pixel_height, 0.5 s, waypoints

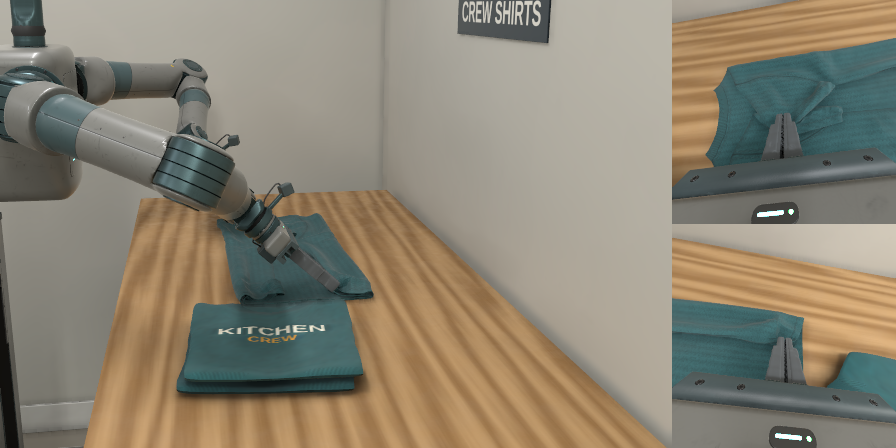R -9 539 1575, 72 68 12, 18 -1 -98, 1. L -194 523 2032, 62 78 11, 18 0 -98, 2. Base. Camera 564, 0 26 97, 100 0 0

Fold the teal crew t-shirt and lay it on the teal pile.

R329282025500500502529 L257218040500500501528 B500500500
